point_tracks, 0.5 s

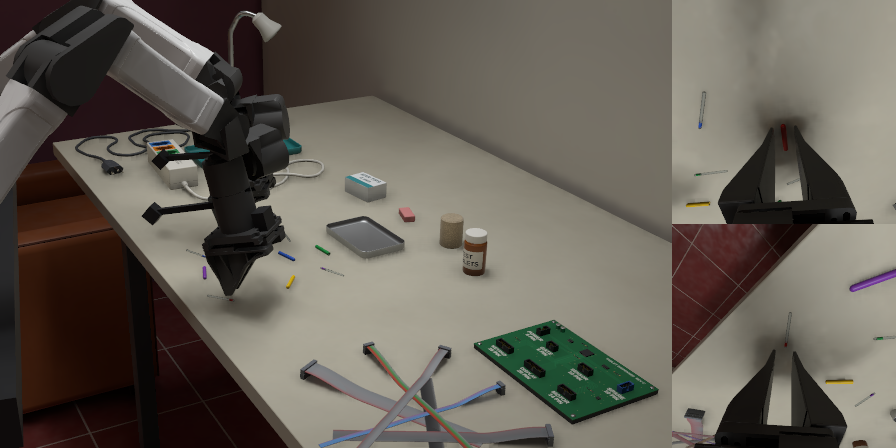R -155 90 1415, 23 92 33, 34 -39 86, 18. L -188 3 1631, 15 90 40, 15 -42 89, 21. Camera 680, 1 -92 -40
0: (207.2, 208.7, 1.375)
1: (223.6, 289.9, 1.398)
2: (234.7, 278.4, 1.431)
10: (209.4, 158.6, 1.582)
11: (227.1, 219.4, 1.649)
12: (220.9, 229.8, 1.612)

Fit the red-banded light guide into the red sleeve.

0: (208.3, 217.7, 1.380)
1: (224.3, 298.5, 1.404)
2: (235.5, 286.7, 1.436)
10: (210.5, 162.6, 1.585)
11: (228.5, 223.0, 1.652)
12: (222.4, 233.6, 1.615)
